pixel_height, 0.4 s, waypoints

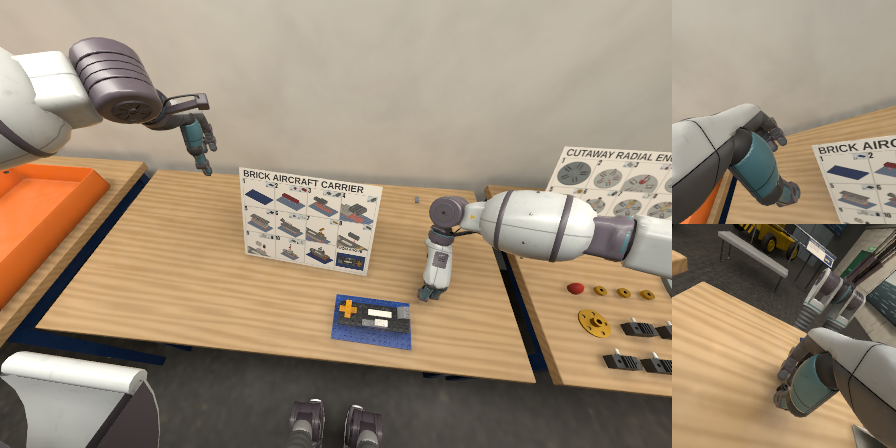R 281 705 267, 1 100 0, -31 0 -95, 19, tips 21 39 153, 30 78 155, 6 78 155. L -322 384 482, 0 100 0, 24 0 -97, 69, tips 21 -13 153, 30 -103 155, 6 -102 154. Base. Camera 734, 0 81 58, 100 0 0

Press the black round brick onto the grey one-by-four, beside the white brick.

R426286024500500500484t500507500i500491500m500490500 L206155350500500500499t500500500m500500500 B500500500
